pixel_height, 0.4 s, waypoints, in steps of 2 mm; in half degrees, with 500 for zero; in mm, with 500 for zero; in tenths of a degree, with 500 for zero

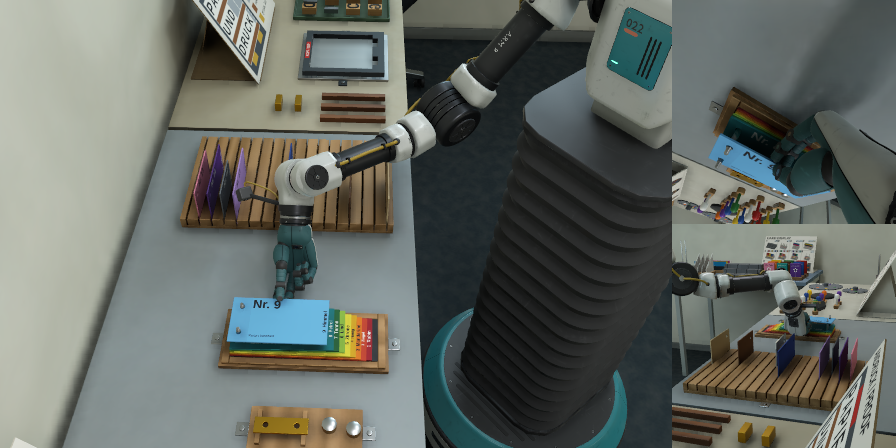R -102 983 720, -11 12 -99, 7 99 11, 0, tips 15 40 123, 24 53 125, 6 54 125, -10 43 56, -22 42 51. Base. Camera 1853, 0 74 68, 100 0 0

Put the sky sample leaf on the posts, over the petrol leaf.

R280298432511500494500t500508497i499496498m500496498r500500500l500500500
